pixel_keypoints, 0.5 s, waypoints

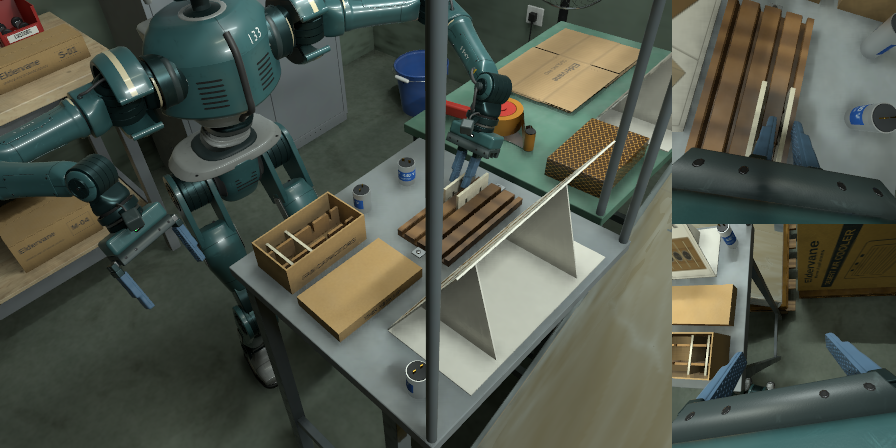R -278 91 983, 51 78 35, -57 62 -54, 110. L 278 -100 1295, -24 88 40, -67 -45 59, 22. Base. Camera 890, -11 -72 -69

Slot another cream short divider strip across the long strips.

R292496500 L640356500619429495626435505 B500500500
